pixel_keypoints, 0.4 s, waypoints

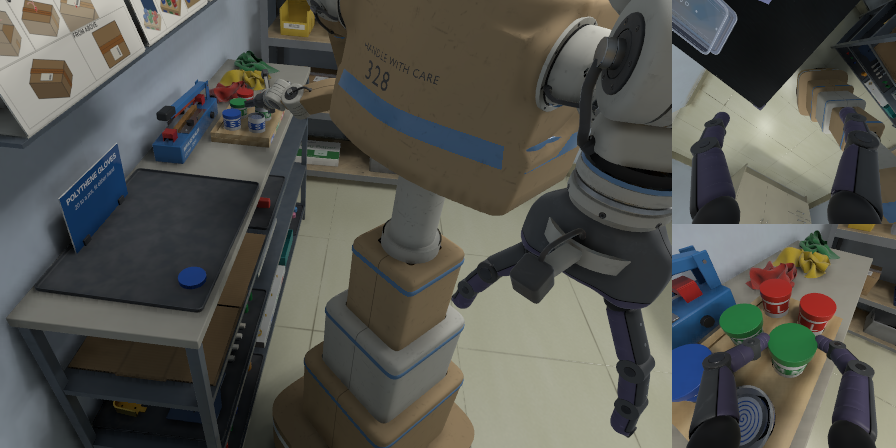R -248 -393 1501, -40 -14 91, 91 -21 36, 50, tips 0 -24 145, 0 43 146. L 164 103 377, -6 78 62, -63 -51 58, 126, tips 0 75 146, 0 -74 147. Base. Camera 722, 6 -78 -62

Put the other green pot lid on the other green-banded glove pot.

R433316503415324504432320501t500522491i500462490 L758520499 B500500500
